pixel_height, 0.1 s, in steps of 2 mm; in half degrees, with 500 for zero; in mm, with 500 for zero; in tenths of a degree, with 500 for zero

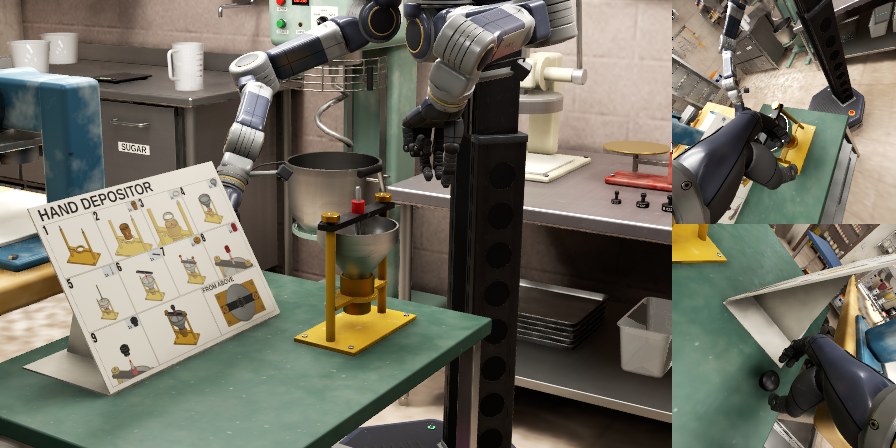R -221 579 1881, -9 100 3, -33 0 -94, 51, tips 14 14 124, 24 80 125, 6 80 125, -10 40 66, -21 39 59. L 161 337 1543, 0 100 0, 28 0 -96, 33, tips 15 -23 124, 24 -71 125, 6 -71 125, -10 -40 66, -21 -39 59. Base. Camera 1419, 0 26 97, 100 0 0

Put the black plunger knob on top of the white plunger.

R218262418500500500501t500500500i500500500m500500500r500500500l500500500 L439174541500500500501t500499500i500500500m500500500r500500500l500500500 B500500500
